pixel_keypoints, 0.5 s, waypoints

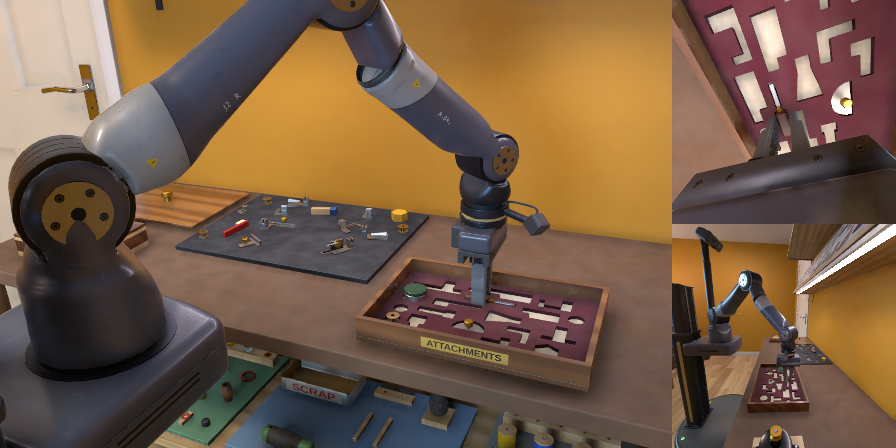R 225 107 996, 5 92 38, -45 36 -82, 18. Base. Camera 515, -6 -92 -38

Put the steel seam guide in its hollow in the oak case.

R645477494 B500500500
